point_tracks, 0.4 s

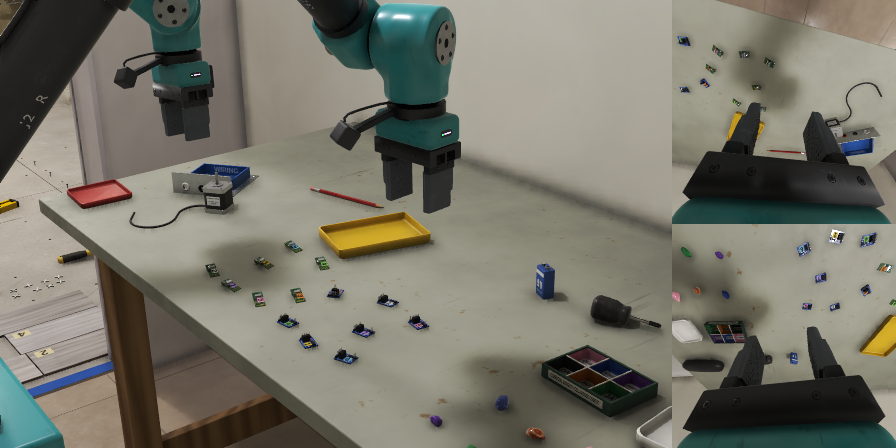R 100 -37 1239, 4 93 38, -66 -26 71, 54. L -229 -146 1555, 7 96 28, -59 -19 79, 55. Camera 660, -4 -93 -38
0: (415.3, 97.2, 1.194)
1: (438.7, 200.0, 1.213)
2: (395.6, 185.7, 1.265)
10: (176.9, 49.3, 1.522)
11: (174.5, 125.3, 1.585)
12: (197.6, 130.8, 1.526)

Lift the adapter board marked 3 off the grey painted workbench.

0: (397.6, 106.1, 1.224)
1: (419.1, 202.7, 1.255)
2: (380.5, 195.4, 1.284)
10: (177.7, 48.4, 1.553)
11: (179.7, 128.2, 1.583)
12: (198.4, 124.4, 1.540)
